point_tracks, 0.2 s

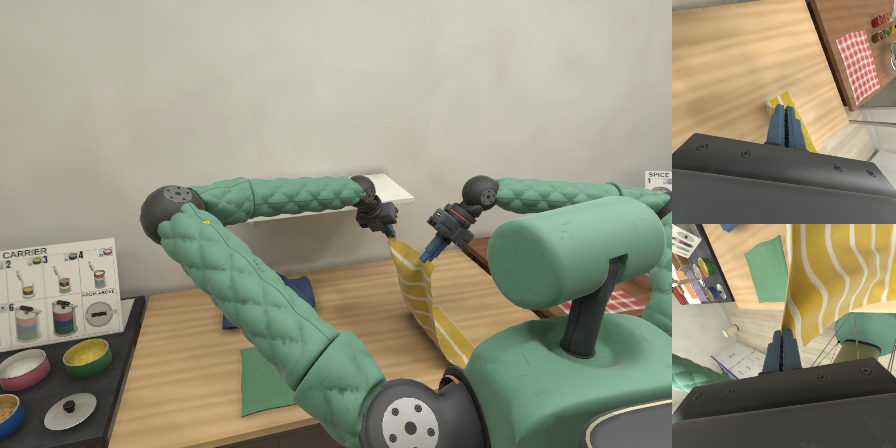R 228 88 1044, -60 78 17, 76 49 43, 2. L 165 28 1252, 49 55 67, 85 -13 -51, 2. Base. Camera 850, -2 -91 -41
0: (456.2, 220.6, 1.024)
1: (422.4, 255.7, 1.039)
2: (428.1, 259.6, 1.049)
10: (372.3, 209.4, 1.171)
11: (392.7, 231.8, 1.246)
12: (385.9, 232.6, 1.257)
base: (0.000, 0.000, 0.000)

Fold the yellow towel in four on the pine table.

0: (448.1, 229.1, 1.028)
1: (414.5, 263.9, 1.043)
2: (420.2, 267.7, 1.053)
10: (365.4, 216.5, 1.175)
11: (386.4, 238.4, 1.249)
12: (379.2, 239.3, 1.261)
